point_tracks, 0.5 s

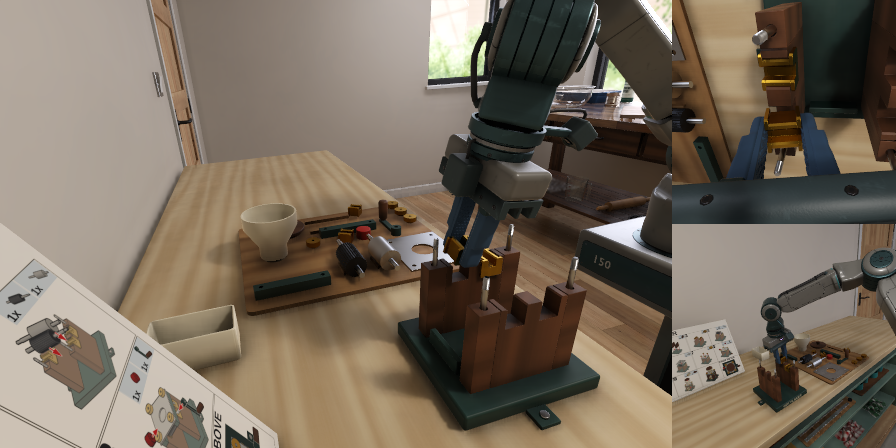R 150 28 433, -11 84 53, 28 54 -80, 26. Base. Camera 342, -6 -92 -39
0: (496.2, 151.0, 0.370)
1: (450.8, 235.3, 0.451)
2: (472.5, 258.2, 0.414)
base: (0.000, 0.000, 0.000)

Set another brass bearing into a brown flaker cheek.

0: (494.1, 154.8, 0.376)
1: (452.1, 239.7, 0.454)
2: (468.3, 257.0, 0.426)
